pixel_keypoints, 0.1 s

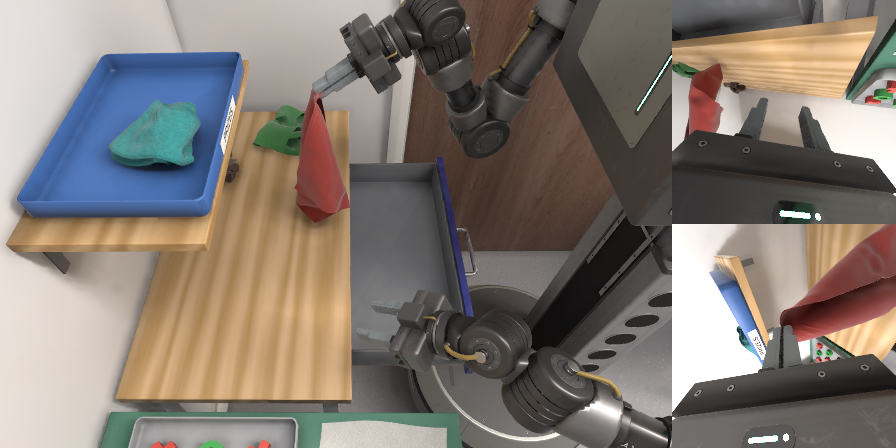R -23 -226 735, -84 47 29, 52 50 70, 2. L 59 158 726, -73 1 69, -49 70 -52, 44. Base. Camera 1557, -2 -61 -79

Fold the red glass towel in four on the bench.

R547234500482291502488302498 L599659500 B500500500
